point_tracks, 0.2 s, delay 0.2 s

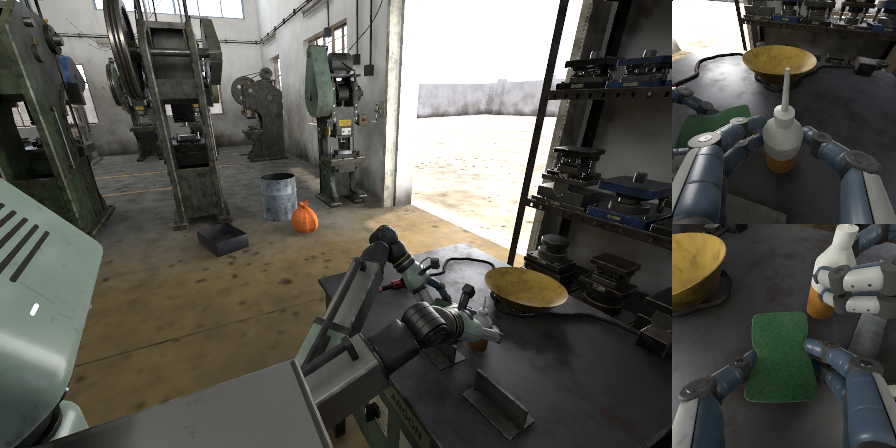R 284 224 809, 64 75 -12, -53 33 -78, 47, tips 0 -34 145, 12 29 146, -12 30 147. L 325 223 701, 72 20 67, 61 28 -74, 36, tips 0 26 145, 12 -26 146, -12 -28 146. Camera 540, -3 -93 -37
0: (413.7, 273.8, 0.824)
1: (448.3, 302.9, 0.835)
2: (441.6, 317.0, 0.783)
3: (0.000, -0.034, 0.145)
4: (0.012, 0.029, 0.146)
5: (-0.012, 0.030, 0.147)
10: (455.5, 323.2, 0.621)
11: (492.4, 329.2, 0.681)
12: (468.5, 316.4, 0.722)
13: (0.000, 0.026, 0.145)
14: (0.012, -0.026, 0.146)
15: (-0.012, -0.028, 0.146)

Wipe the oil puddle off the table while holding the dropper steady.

0: (409.3, 272.3, 0.832)
1: (442.9, 302.7, 0.837)
2: (437.4, 313.4, 0.796)
3: (0.000, -0.029, 0.145)
4: (0.012, 0.027, 0.146)
5: (-0.012, 0.028, 0.146)
10: (455.5, 323.2, 0.621)
11: (489.1, 327.4, 0.686)
12: (471.5, 318.0, 0.717)
13: (0.000, 0.016, 0.143)
14: (0.012, -0.020, 0.145)
15: (-0.012, -0.020, 0.145)
